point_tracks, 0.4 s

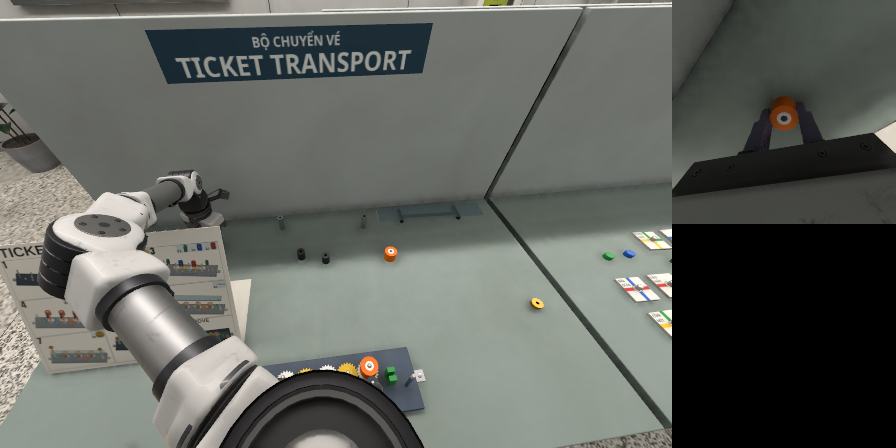R -374 54 816, 1 69 73, 92 28 -27, 34. Base. Camera 1471, 0 -69 -72
0: (199.4, 212.7, 0.729)
1: (207.2, 237.8, 0.823)
2: (221.1, 243.0, 0.809)
base: (0.000, 0.000, 0.000)

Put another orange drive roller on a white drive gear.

0: (196.3, 205.8, 0.710)
1: (209.1, 234.0, 0.800)
2: (214.3, 235.9, 0.795)
